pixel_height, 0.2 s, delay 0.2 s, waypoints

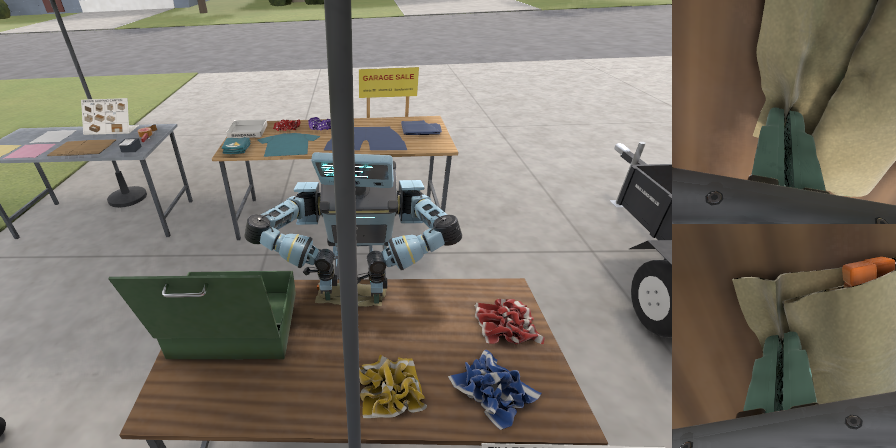R -92 1248 1288, 0 100 2, 3 -2 100, 2. L 116 1249 1262, 1 100 1, 5 -1 100, 3. Base. Camera 1265, -3 56 83, 100 5 0

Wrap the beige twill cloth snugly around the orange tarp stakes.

R322298017499501500501 L371301017499500501501 B500500500
